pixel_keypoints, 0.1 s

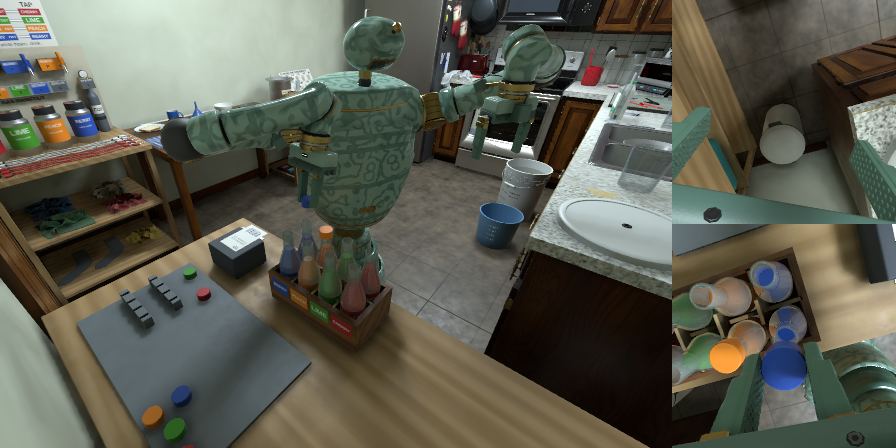R -66 -58 734, -14 90 41, -72 -38 58, 32. L 386 -176 749, 0 84 55, 94 -18 28, 110. Base. Camera 615, 0 -83 -55

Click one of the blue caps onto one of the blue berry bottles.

R477389502477470505465461497 L674310500 B500500500
